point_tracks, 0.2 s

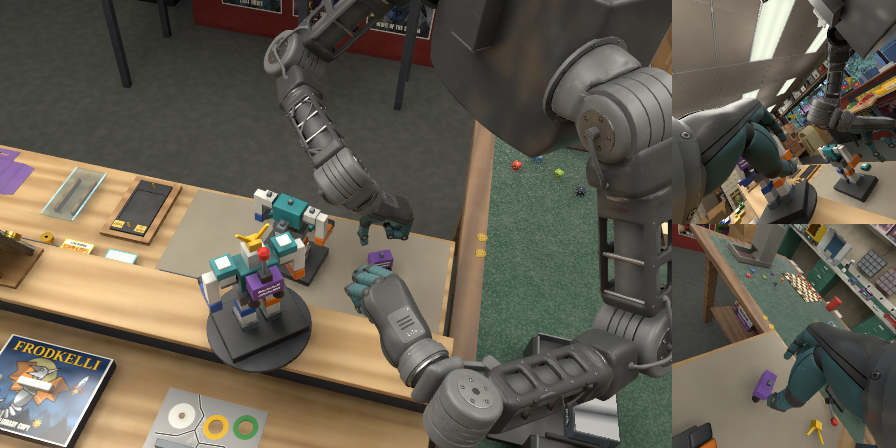R 94 24 1150, -7 66 75, 96 -16 23, 42, tips 15 7 124, 15 86 125, 6 43 74, -10 40 66. L 40 96 833, -44 -8 89, 30 93 23, 21, tips 14 -21 125, 16 -72 126, 6 -43 75, -10 -40 66. Base. Camera 979, 6 -66 -75
0: (392.0, 192.0, 1.061)
1: (368.1, 237.9, 1.143)
2: (398.3, 232.8, 1.157)
3: (0.015, 0.007, 0.124)
4: (0.015, 0.086, 0.125)
5: (0.006, 0.043, 0.074)
6: (-0.010, 0.040, 0.066)
10: (410.6, 309.3, 0.726)
11: (367.3, 304.5, 0.838)
12: (358.9, 278.1, 0.828)
13: (0.014, -0.021, 0.125)
14: (0.016, -0.072, 0.126)
15: (0.006, -0.043, 0.075)
16: (-0.010, -0.040, 0.066)
base: (0.000, 0.000, 0.000)

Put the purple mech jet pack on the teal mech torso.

0: (391.5, 192.4, 1.061)
1: (367.9, 238.4, 1.143)
2: (398.0, 233.3, 1.157)
3: (0.015, 0.008, 0.124)
10: (410.6, 309.4, 0.725)
11: (367.2, 304.6, 0.837)
12: (358.8, 278.1, 0.828)
13: (0.015, -0.020, 0.124)
14: (0.015, -0.071, 0.125)
